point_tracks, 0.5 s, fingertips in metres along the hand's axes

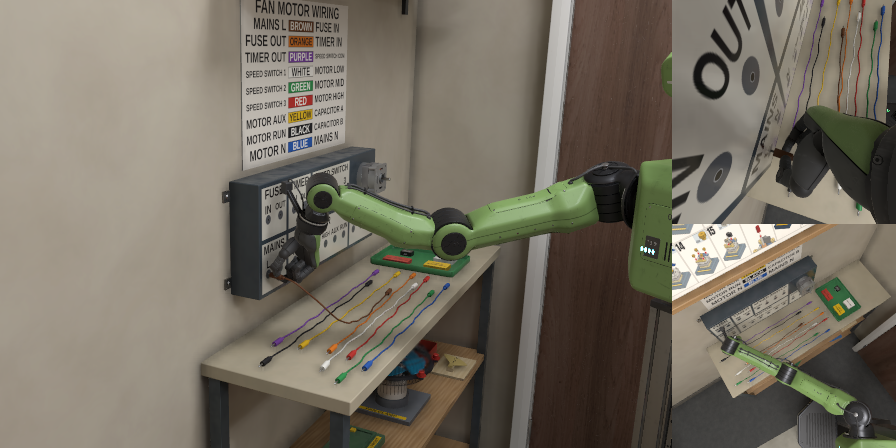R -129 119 1479, -67 74 -11, 36 45 82, 0, tips 16 36 105, 19 56 109, 6 45 63, -10 44 56. Base. Camera 647, 2 -97 -25
0: (312.0, 237.2, 1.492)
1: (272.2, 277.2, 1.470)
2: (276.3, 280.8, 1.487)
3 thumb: (0.016, 0.036, 0.105)
4 index: (0.019, 0.056, 0.109)
5 middle: (0.006, 0.045, 0.063)
6 ring: (-0.010, 0.044, 0.056)
base: (0.000, 0.000, 0.000)

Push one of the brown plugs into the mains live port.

0: (307.1, 236.6, 1.500)
1: (266.9, 275.7, 1.477)
2: (270.9, 279.5, 1.493)
3 thumb: (0.021, 0.055, 0.094)
4 index: (0.023, 0.036, 0.094)
5 middle: (0.006, 0.045, 0.062)
6 ring: (-0.010, 0.043, 0.056)
